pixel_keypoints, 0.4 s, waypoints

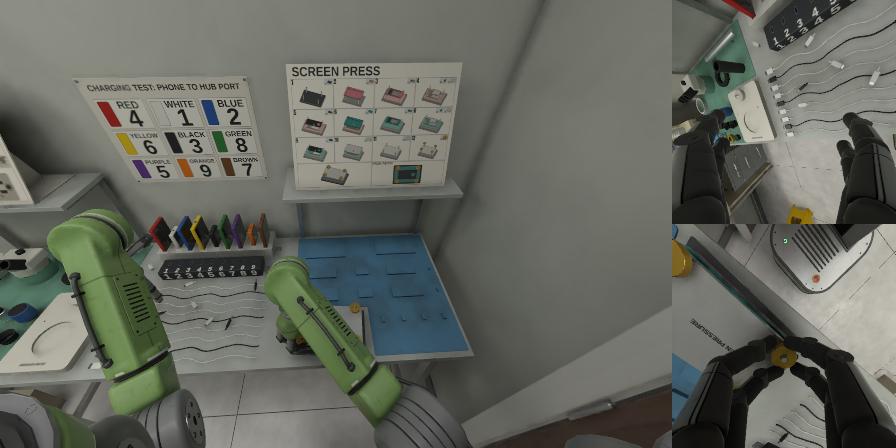R -89 293 639, 1 74 67, -72 47 -51, 6, tips 18 -14 147, 18 7 145, -18 14 147, -18 -8 144. L -489 148 569, -46 49 74, 81 57 13, 126, tips 18 74 147, 18 -74 146, -18 -74 146, -18 74 147. Base. Camera 717, 0 -74 -67

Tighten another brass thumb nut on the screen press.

R459633500469666494462670507t500500500i499497499m500500500r501504498 L277567500316619500258569500t500500500i500500500m500500500r500500500 B500500500
